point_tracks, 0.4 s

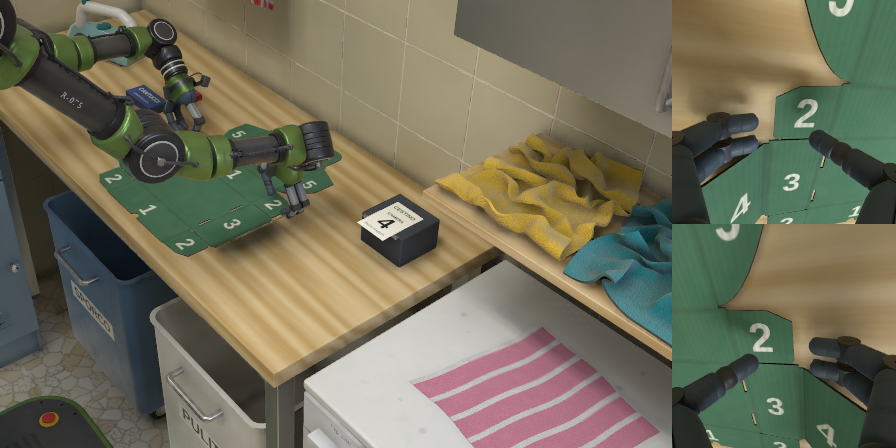R -123 -44 1833, -15 70 70, 64 61 -47, 45, tips 0 -32 129, 12 30 131, -12 31 131. L -358 -217 2048, 8 87 49, 64 33 -69, 45, tips 0 31 129, 12 -31 131, -12 -30 131. Base. Camera 1102, 3 -80 -60
0: (284.6, 161.2, 1.750)
1: (269.3, 193.9, 1.849)
2: (287.4, 211.9, 1.818)
3: (0.000, -0.032, 0.129)
4: (0.012, 0.030, 0.131)
5: (-0.012, 0.031, 0.131)
10: (179.2, 86.4, 1.989)
11: (194.6, 136.9, 2.025)
12: (180.6, 130.1, 2.070)
13: (0.000, 0.031, 0.129)
14: (0.012, -0.031, 0.131)
15: (-0.012, -0.030, 0.131)
base: (0.000, 0.000, 0.000)

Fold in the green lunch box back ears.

0: (280.6, 159.7, 1.757)
1: (266.6, 193.1, 1.855)
2: (284.6, 210.7, 1.823)
4: (0.012, 0.031, 0.131)
10: (181.9, 88.8, 1.983)
11: (197.1, 139.3, 2.021)
12: (182.8, 131.9, 2.066)
